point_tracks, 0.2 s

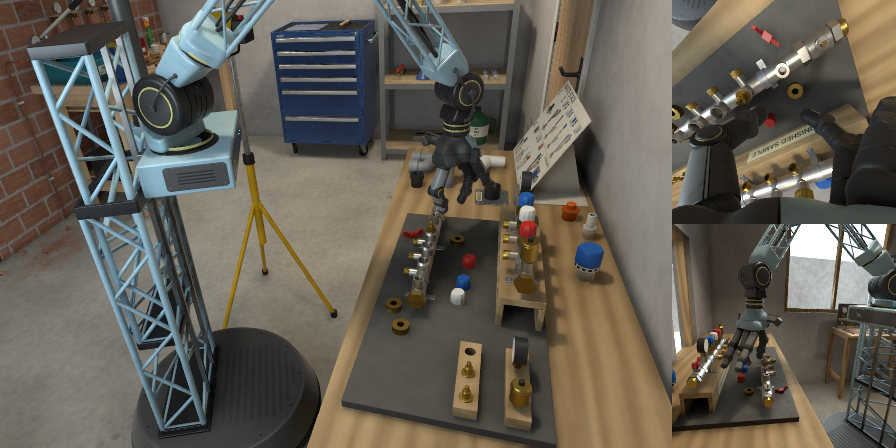R 290 -59 1203, 7 86 51, 78 -37 51, 45, tips 0 -35 176, 30 121 160, 0 33 178, -30 115 165. Base. Camera 733, -7 -86 -51
0: (454.2, 154.4, 1.142)
1: (443.0, 203.8, 1.187)
2: (460.1, 194.9, 1.220)
3: (0.000, -0.035, 0.176)
4: (0.030, 0.121, 0.160)
5: (0.000, 0.033, 0.178)
6: (-0.030, 0.115, 0.165)
base: (0.000, 0.000, 0.000)

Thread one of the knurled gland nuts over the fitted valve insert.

0: (460.3, 168.3, 1.175)
1: (452.1, 217.1, 1.213)
2: (462.4, 206.0, 1.258)
4: (0.030, 0.126, 0.157)
6: (-0.030, 0.125, 0.157)
